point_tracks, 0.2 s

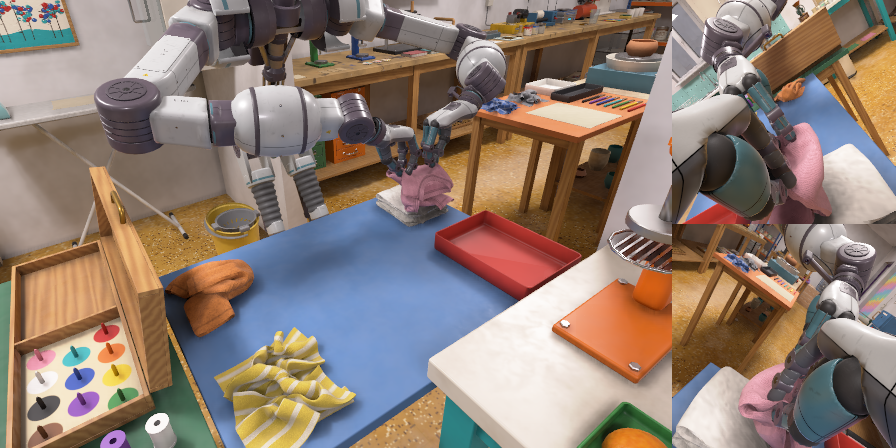R 174 -143 1093, 29 73 62, 75 -58 33, 0, tips 24 53 151, 35 69 154, 6 67 153. L 264 -180 1140, -18 93 32, 77 -7 63, 0, tips 13 -55 150, 28 -63 153, 6 -70 156. Base. Camera 585, -5 -86 -51
0: (391.5, 129.5, 1.018)
1: (398.0, 170.9, 1.089)
2: (403.3, 166.9, 1.096)
3: (0.024, 0.053, 0.151)
4: (0.035, 0.069, 0.154)
5: (0.006, 0.067, 0.153)
10: (442.0, 113.8, 1.101)
11: (432.9, 158.0, 1.146)
12: (428.3, 157.8, 1.134)
13: (0.013, -0.055, 0.150)
14: (0.028, -0.063, 0.153)
15: (0.006, -0.070, 0.156)
base: (0.000, 0.000, 0.000)

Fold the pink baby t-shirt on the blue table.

0: (389.0, 130.6, 1.027)
1: (395.1, 171.3, 1.100)
2: (400.3, 167.3, 1.107)
3: (0.026, 0.080, 0.138)
4: (0.029, 0.048, 0.144)
5: (0.007, 0.058, 0.149)
10: (439.8, 114.5, 1.110)
11: (430.3, 158.2, 1.156)
12: (425.7, 158.0, 1.144)
13: (0.025, -0.083, 0.138)
14: (0.029, -0.044, 0.144)
15: (0.007, -0.055, 0.148)
